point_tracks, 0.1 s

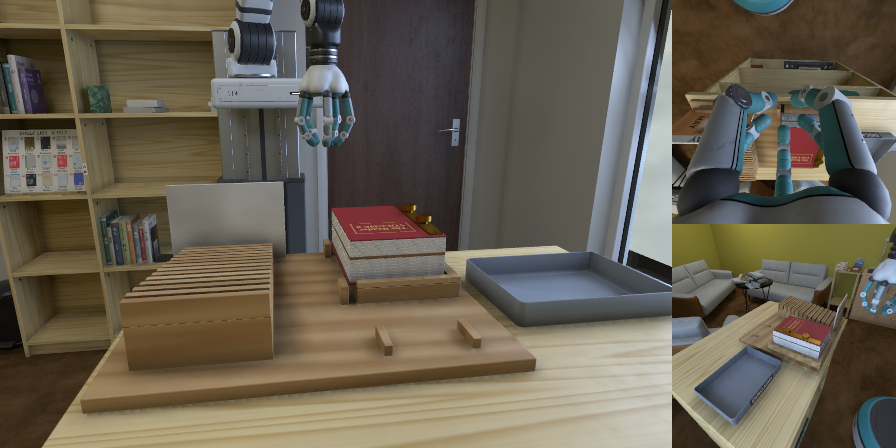R -25 -182 933, 1 96 26, 71 18 -68, 36, tips 0 -26 147, 25 -8 147, 15 21 146, -15 21 146, -25 -8 147. Base. Camera 303, -1 -96 -26
0: (322.7, 79.3, 0.901)
1: (314.6, 137.5, 0.952)
2: (332.8, 138.7, 0.914)
3: (0.000, -0.026, 0.147)
4: (0.025, -0.008, 0.147)
5: (0.015, 0.021, 0.146)
6: (-0.015, 0.021, 0.146)
7: (-0.025, -0.008, 0.147)
base: (0.000, 0.000, 0.000)

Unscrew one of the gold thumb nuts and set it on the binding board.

0: (322.7, 79.1, 0.903)
1: (314.6, 137.2, 0.953)
2: (332.9, 138.4, 0.915)
3: (0.000, -0.026, 0.146)
4: (0.025, -0.008, 0.146)
5: (0.016, 0.021, 0.146)
6: (-0.016, 0.021, 0.147)
7: (-0.025, -0.008, 0.146)
base: (0.018, 0.008, 0.000)
